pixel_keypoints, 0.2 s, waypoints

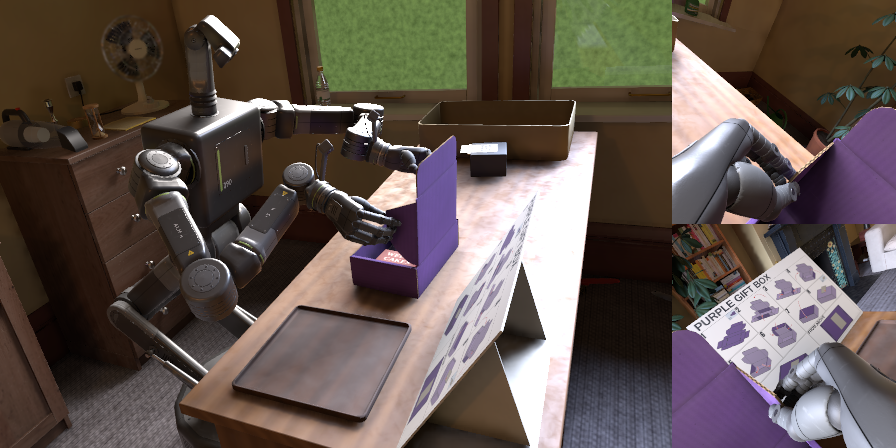R 115 -3 1111, 95 27 17, 4 43 -90, 0, tips 17 40 124, 21 55 126, 4 53 124, -13 59 120, -27 51 109. L 234 -109 1296, 46 69 -57, -89 29 -36, 0, tips 17 -38 124, 20 -53 126, 4 -51 124, -12 -47 120, -27 -49 109. Base. Camera 1446, -12 -89 -43

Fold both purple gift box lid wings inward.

R500475517553493514556498514t499515494i499487495m500499500r500500500l500501500 L564393498586439495596434496t500485495i500512495m500501500r500499500l500499500 B500500500
